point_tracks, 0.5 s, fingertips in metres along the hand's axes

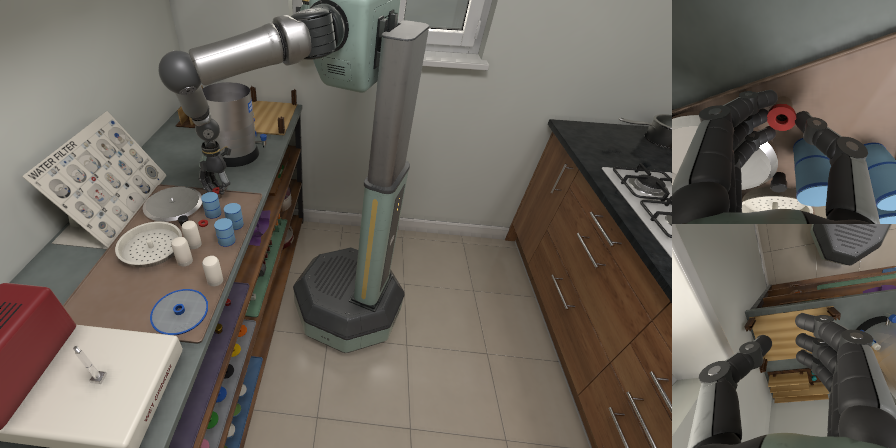R -117 -815 1690, -3 75 66, -17 65 -74, 25, tips 0 -23 145, 23 21 147, 0 21 146, -23 20 146. L -438 -130 1403, -6 78 62, 87 34 -35, 27, tips 0 21 145, 23 -16 146, 0 -24 147, -23 -16 146. Base. Camera 1723, 3 -75 -66
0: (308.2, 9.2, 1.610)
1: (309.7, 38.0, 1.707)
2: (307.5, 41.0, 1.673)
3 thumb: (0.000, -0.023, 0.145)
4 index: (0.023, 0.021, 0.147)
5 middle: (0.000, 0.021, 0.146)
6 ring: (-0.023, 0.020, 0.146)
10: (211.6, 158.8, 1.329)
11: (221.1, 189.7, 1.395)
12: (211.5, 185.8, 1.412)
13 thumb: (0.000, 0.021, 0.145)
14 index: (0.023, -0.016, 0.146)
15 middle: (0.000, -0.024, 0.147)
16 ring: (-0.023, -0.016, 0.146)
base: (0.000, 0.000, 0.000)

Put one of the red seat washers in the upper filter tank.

0: (308.3, 9.2, 1.610)
1: (309.8, 37.9, 1.707)
2: (307.5, 41.0, 1.673)
3 thumb: (0.000, -0.022, 0.145)
6 ring: (-0.023, 0.021, 0.146)
10: (205.9, 132.4, 1.263)
11: (214.6, 165.6, 1.331)
12: (207.6, 162.9, 1.342)
13 thumb: (0.000, 0.022, 0.145)
14 index: (0.023, -0.019, 0.147)
15 middle: (0.000, -0.018, 0.145)
16 ring: (-0.023, -0.019, 0.146)
